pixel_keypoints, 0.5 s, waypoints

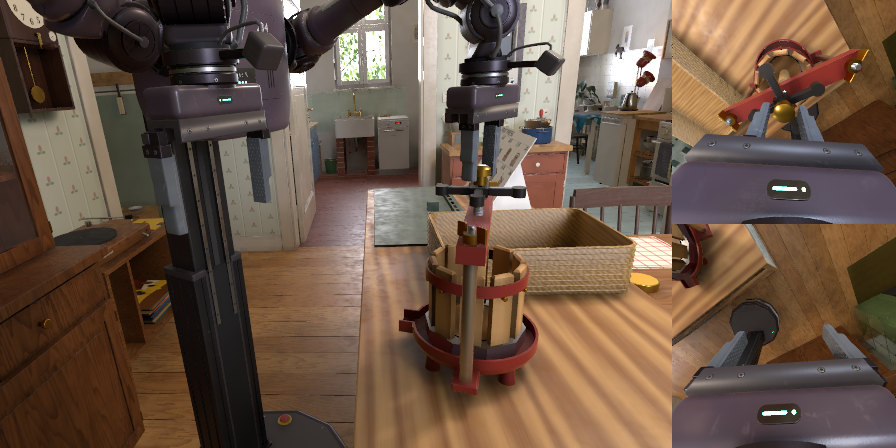R -120 -20 440, 6 95 31, -53 29 -79, 110. L 214 -80 618, 5 95 31, -78 23 -58, 39. Base. Camera 447, -6 -95 -31

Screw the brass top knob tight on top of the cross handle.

R370294500 L646292498653423480630413514 B500500500
